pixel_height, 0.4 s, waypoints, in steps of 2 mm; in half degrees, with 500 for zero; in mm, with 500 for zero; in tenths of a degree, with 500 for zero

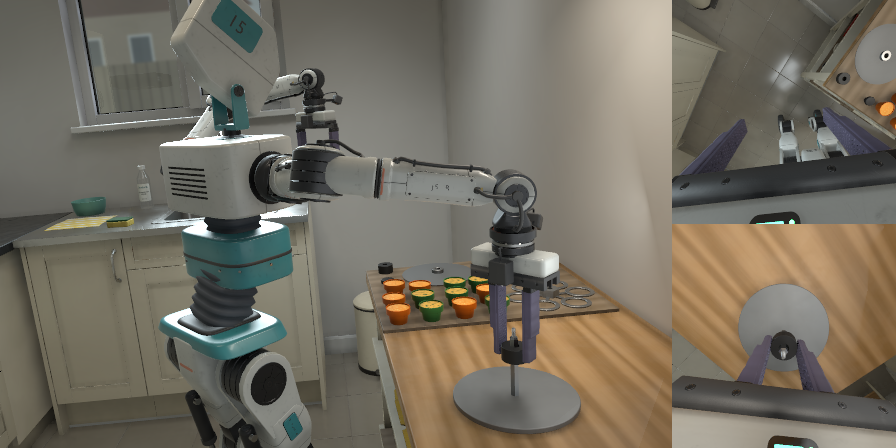R 253 422 861, 0 100 0, 66 0 -75, 41. L -65 207 1720, 0 100 0, 68 0 -73, 128. Base. Camera 1373, -2 22 98, 100 8 0

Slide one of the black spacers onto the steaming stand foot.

R515380447500500500494 L319167583 B500500500
